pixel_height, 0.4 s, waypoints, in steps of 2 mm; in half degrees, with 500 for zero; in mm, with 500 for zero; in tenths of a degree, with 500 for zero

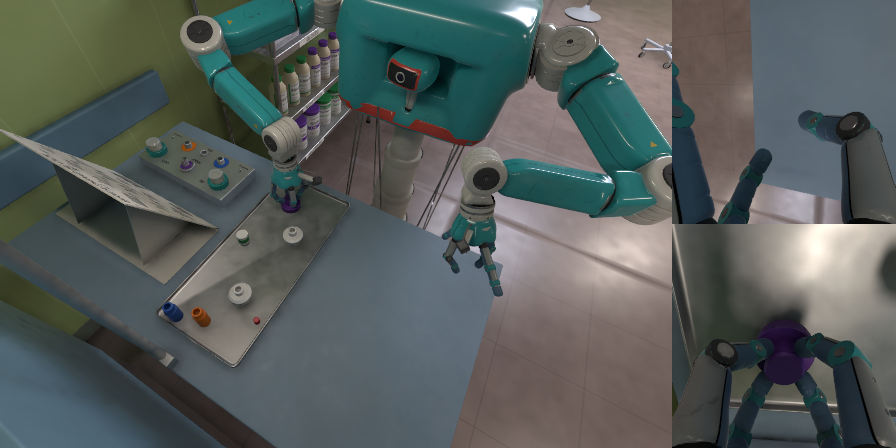R -106 687 594, 1 100 0, -94 1 -35, 29, tips 0 -21 124, 21 0 124, 0 22 124, -21 0 124. L 298 585 328, 12 92 -37, -97 4 -24, 36, tips 0 25 124, 96 0 108, 0 -24 123, -96 0 108. Base. Camera 1578, 3 81 59, 100 -3 0

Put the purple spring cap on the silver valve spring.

R289196446500500500482t500523486i469500479m500468480r531500480 L467264497500500500501i499500500m500499500 B500500500
